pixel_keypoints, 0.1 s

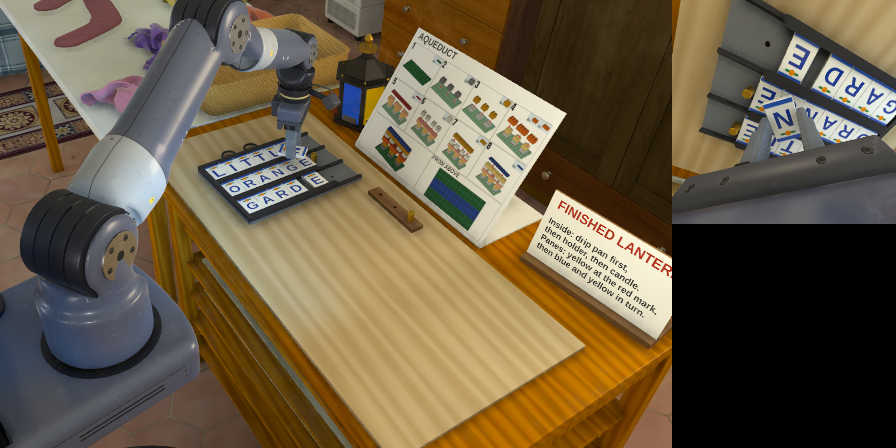R -91 -163 1452, -7 78 63, -17 61 -77, 34. Base. Camera 878, 6 -77 -64

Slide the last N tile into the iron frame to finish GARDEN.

R482316498482387489478394508 B500500500
